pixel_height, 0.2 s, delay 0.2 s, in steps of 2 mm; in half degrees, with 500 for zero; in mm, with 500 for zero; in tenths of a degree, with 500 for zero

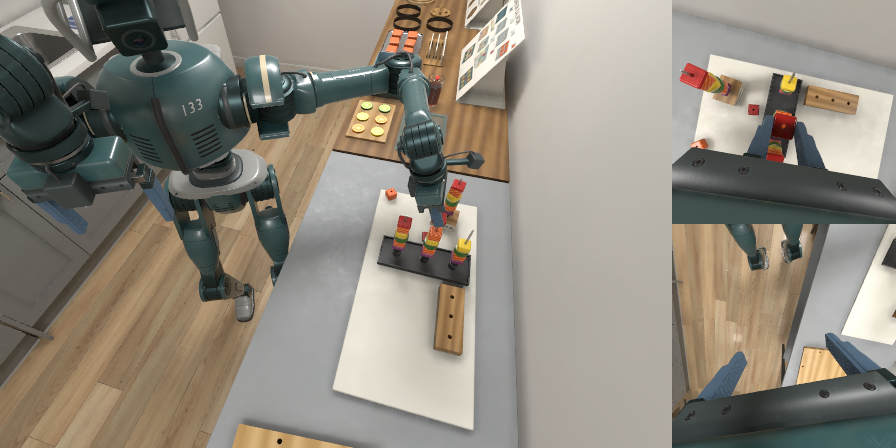R -307 367 275, 0 100 0, 98 0 18, 110. L 222 581 436, 36 93 -10, -28 0 -96, 30. Base. Camera 1659, -1 81 58, 100 1 0

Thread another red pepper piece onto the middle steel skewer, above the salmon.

R122217646 L438219530500500500496 B500500500
